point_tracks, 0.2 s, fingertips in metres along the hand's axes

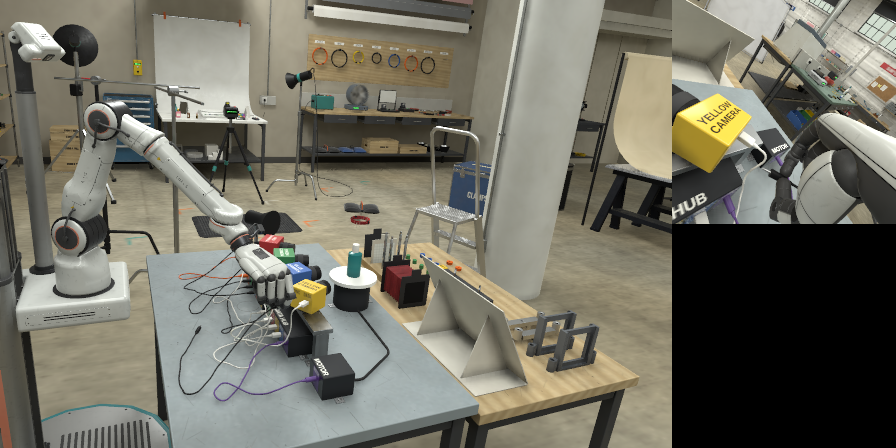R -168 239 1401, 8 98 20, 81 6 -59, 0, tips 25 54 153, 27 78 156, 9 64 89, -14 60 80, -31 60 72. Base. Camera 836, 8 -95 -31
0: (270.1, 267.4, 1.378)
1: (271.9, 308.2, 1.407)
2: (277.2, 309.3, 1.396)
3 thumb: (0.025, 0.054, 0.153)
4 index: (0.027, 0.078, 0.156)
5 middle: (0.009, 0.064, 0.089)
6 ring: (-0.014, 0.060, 0.080)
7 little: (-0.031, 0.060, 0.072)
base: (0.000, 0.000, 0.000)

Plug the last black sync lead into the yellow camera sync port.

0: (275.8, 265.1, 1.402)
1: (277.6, 305.1, 1.433)
2: (283.0, 306.1, 1.422)
3 thumb: (0.029, 0.077, 0.140)
4 index: (0.031, 0.055, 0.141)
6 ring: (-0.015, 0.061, 0.079)
